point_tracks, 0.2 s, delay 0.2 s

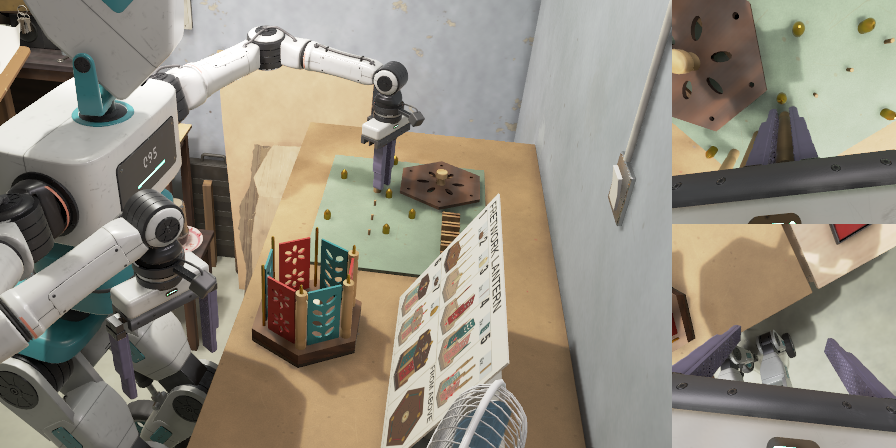R -242 206 1103, -4 83 56, -71 37 -59, 128. L 108 -100 1763, -4 83 56, -62 42 -66, 17. Base. Camera 948, 4 -83 -56
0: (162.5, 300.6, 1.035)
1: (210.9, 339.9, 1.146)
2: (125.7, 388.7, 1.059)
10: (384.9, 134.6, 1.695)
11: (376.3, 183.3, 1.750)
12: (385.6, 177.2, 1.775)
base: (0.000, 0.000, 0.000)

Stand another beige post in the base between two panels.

0: (162.4, 300.7, 1.035)
1: (210.8, 339.9, 1.146)
2: (125.7, 388.8, 1.059)
10: (380.0, 121.7, 1.628)
11: (373.5, 171.3, 1.689)
12: (378.8, 168.0, 1.702)
